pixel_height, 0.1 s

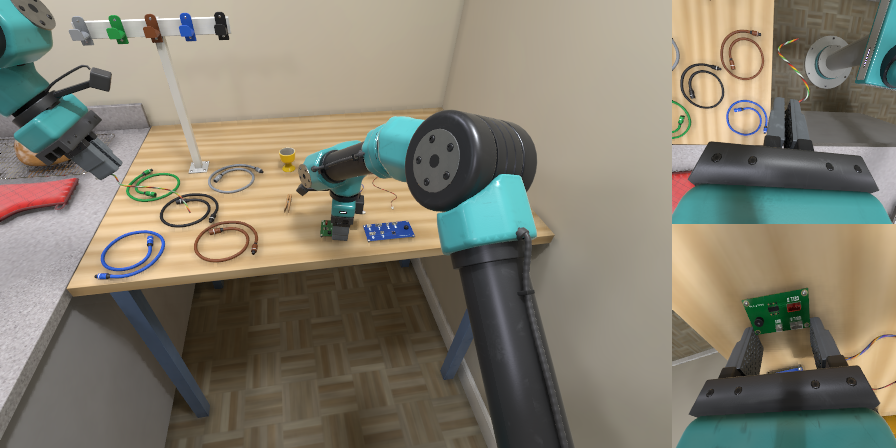R 12 595 654, -7 100 0, 4 0 100, 59. L -367 305 478, 48 88 3, 5 0 -100, 5. Camera 608, 0 67 74, 100 0 0

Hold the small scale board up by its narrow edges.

R340225014500500500490 L105165303500500500496
